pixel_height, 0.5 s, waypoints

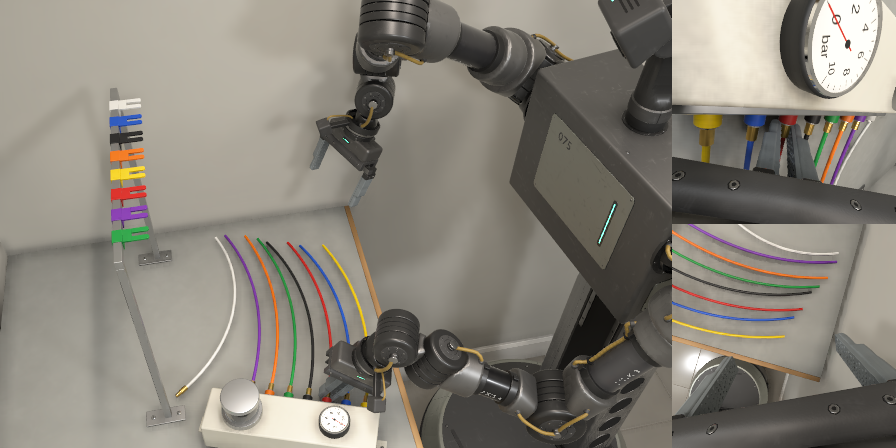R 7 1062 1067, -35 92 -18, -64 -10 76, 110. L -2 1218 684, -53 85 0, -84 -53 12, 9. Camera 1251, 1 74 67, 100 -1 0

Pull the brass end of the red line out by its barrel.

R334181189 L328389033495501466491
